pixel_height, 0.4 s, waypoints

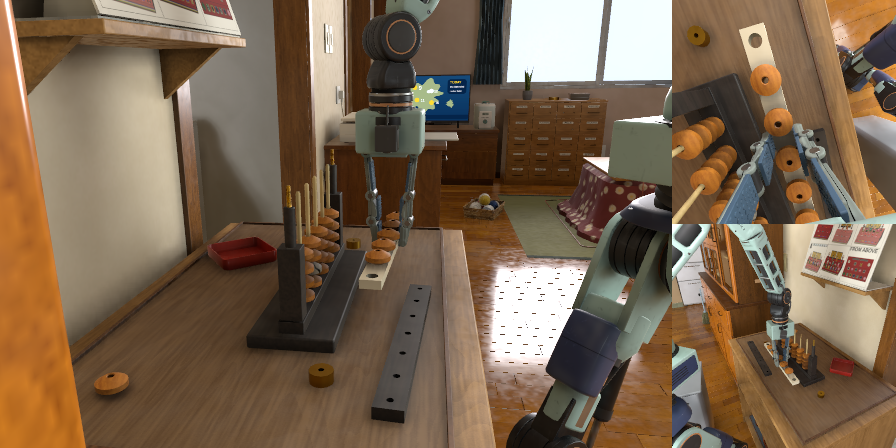R 79 242 811, 0 100 1, 97 0 -23, 27. Base. Camera 339, 0 27 96, 100 2 0

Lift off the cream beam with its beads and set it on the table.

R392254057500502500493 B500500500
